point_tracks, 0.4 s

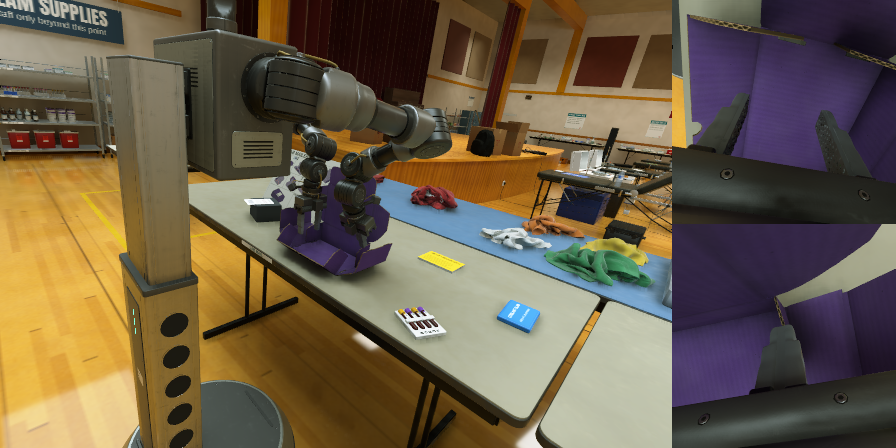R 90 64 1143, 23 75 62, 71 31 -63, 0. L -95 15 1208, -10 94 34, 71 -17 69, 64. Base. Camera 1319, 11 -94 -33
0: (354.9, 214.9, 1.068)
1: (359.7, 241.2, 1.150)
2: (364.3, 243.3, 1.137)
10: (310.5, 194.5, 1.167)
11: (316.8, 225.3, 1.237)
12: (298.6, 229.6, 1.179)
base: (0.000, 0.000, 0.000)

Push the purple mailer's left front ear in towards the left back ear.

0: (355.1, 216.2, 1.071)
1: (359.9, 242.6, 1.152)
2: (364.4, 244.7, 1.139)
10: (297.0, 186.6, 1.186)
11: (301.6, 217.8, 1.249)
12: (287.4, 220.7, 1.204)
